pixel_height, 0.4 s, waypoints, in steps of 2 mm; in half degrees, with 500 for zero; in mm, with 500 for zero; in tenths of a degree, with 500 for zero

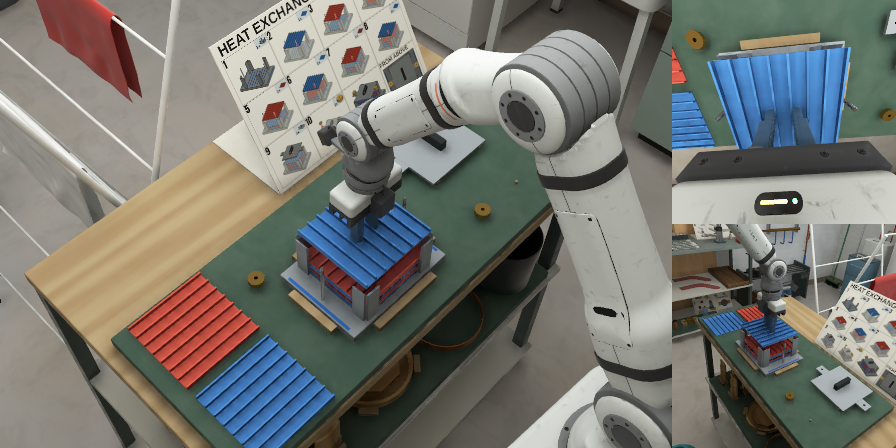R 34 1065 786, -1 100 0, 70 0 71, 23. Base. Camera 2047, -1 80 60, 100 1 0

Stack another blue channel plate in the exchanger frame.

R363242470500500500490 B501500500
